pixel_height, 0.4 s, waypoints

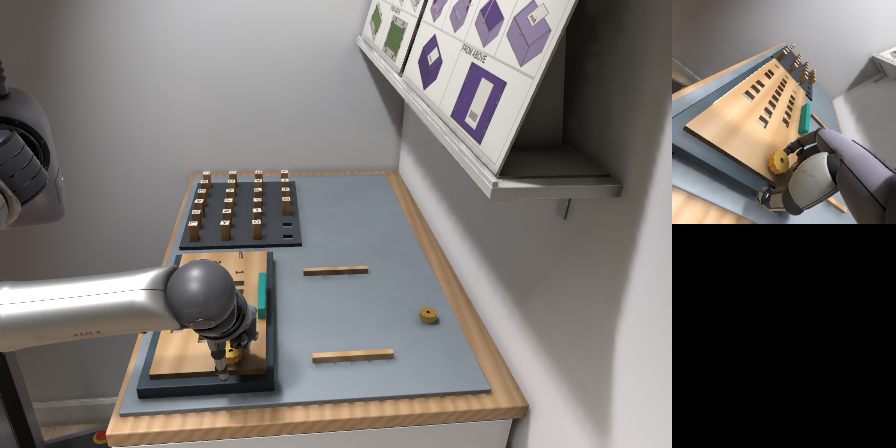R -128 500 551, 0 100 0, 15 0 99, 30, tips 13 12 104, 13 72 105, 5 37 62, -8 34 55. Base. Camera 552, 1 47 88, 100 -3 0

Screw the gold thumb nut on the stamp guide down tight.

R230352052500500500498t500500500i500495500m500500500r500500500
